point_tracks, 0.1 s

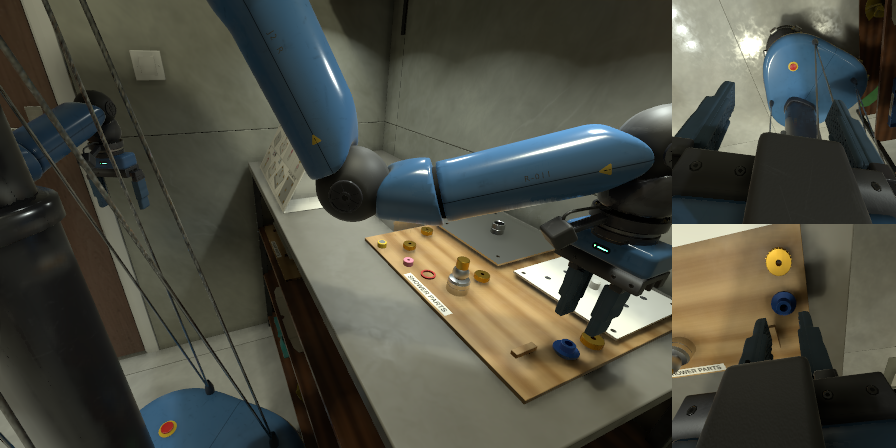R 322 119 427, -1 89 46, 38 43 -82, 30. L -531 -55 817, -1 89 45, 100 5 -7, 94. Base. Camera 377, 1 -89 -46
0: (618.5, 233.5, 0.372)
1: (563.1, 301.9, 0.447)
2: (601.0, 326.7, 0.407)
10: (108.5, 153.8, 0.762)
11: (144.6, 202.2, 0.813)
12: (101.4, 200.1, 0.821)
base: (0.000, 0.000, 0.000)

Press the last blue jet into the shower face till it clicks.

0: (617.9, 233.3, 0.373)
1: (562.9, 301.7, 0.448)
2: (600.7, 326.4, 0.407)
10: (108.5, 153.9, 0.762)
11: (144.6, 202.3, 0.813)
12: (101.4, 200.1, 0.821)
